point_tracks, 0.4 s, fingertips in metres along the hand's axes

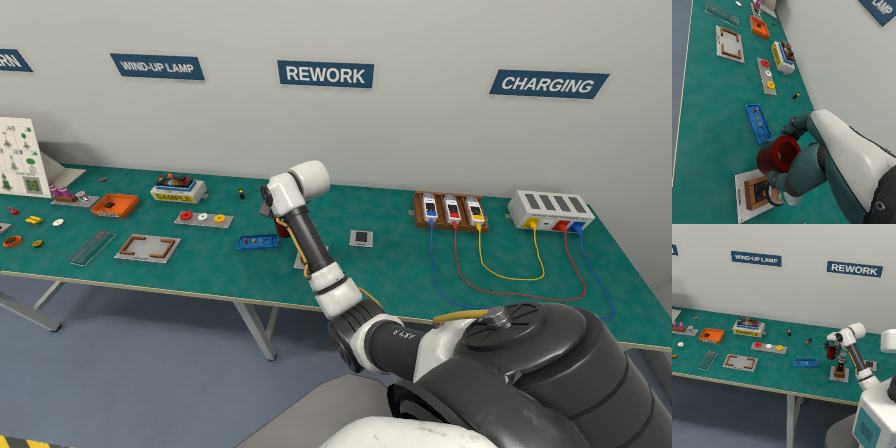R -141 -4 753, 0 67 74, -71 -52 47, 43, tips 15 17 124, 24 76 125, 6 75 125, -10 42 56, -22 42 51. Base. Head -34 47. Camera 758, 0 -67 -74
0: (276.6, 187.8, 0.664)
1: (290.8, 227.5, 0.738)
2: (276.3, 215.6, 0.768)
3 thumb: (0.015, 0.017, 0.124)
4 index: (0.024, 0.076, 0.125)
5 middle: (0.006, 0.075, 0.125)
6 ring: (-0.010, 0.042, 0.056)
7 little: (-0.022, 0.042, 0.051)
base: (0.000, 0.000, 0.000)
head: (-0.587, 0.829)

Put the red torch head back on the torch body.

0: (300.1, 177.2, 0.673)
1: (309.6, 216.8, 0.749)
2: (299.3, 207.3, 0.774)
3 thumb: (0.016, 0.039, 0.119)
4 index: (0.023, 0.064, 0.123)
5 middle: (0.006, 0.064, 0.122)
6 ring: (-0.010, 0.043, 0.056)
7 little: (-0.021, 0.042, 0.051)
